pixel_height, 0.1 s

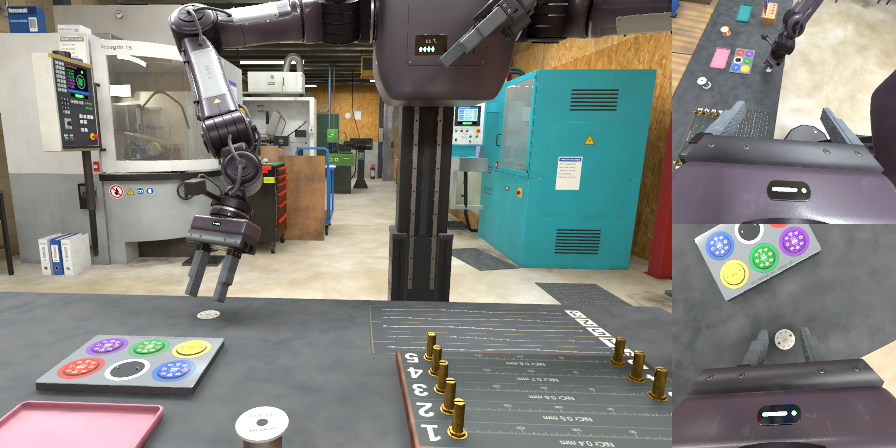R -206 235 647, -21 87 -44, -90 -1 43, 46. L 202 -151 748, -73 68 -1, -1 1 100, 110. Camera 277, 0 19 98, 100 -1 0

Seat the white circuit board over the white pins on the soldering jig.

R205292040 L457050428500500500500
